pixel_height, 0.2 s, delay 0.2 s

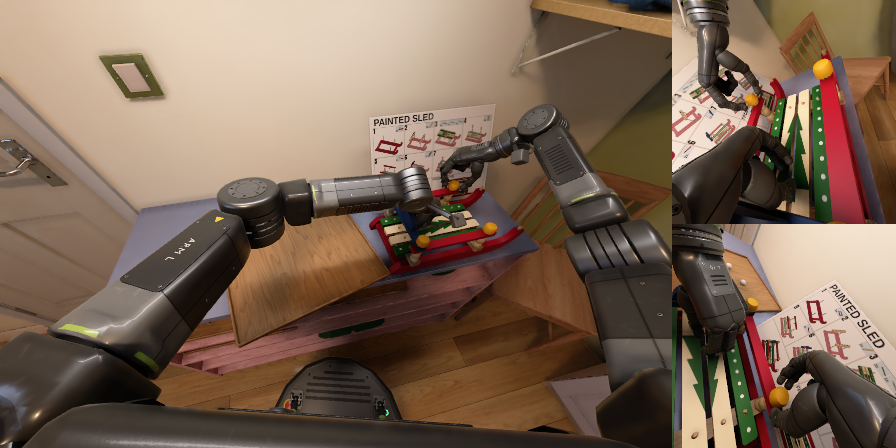R 351 441 512, 0 100 0, -84 1 54, 32, tips 15 23 124, 24 70 125, 6 71 125, -10 40 66, -21 39 60. L 236 501 399, 0 100 0, -72 0 -69, 17, tips 15 -30 124, 24 -62 125, 6 -62 125, -10 -40 66, -21 -39 60. Base. Head 3 49. Camera 579, 0 78 63, 100 0 0

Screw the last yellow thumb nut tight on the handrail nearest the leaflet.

R454182138500502500492t500505500i500496500m500495500r500500500l500500499 L415229061500500500510t504510502i500500500m500500500r500500499l500500499 B500500500
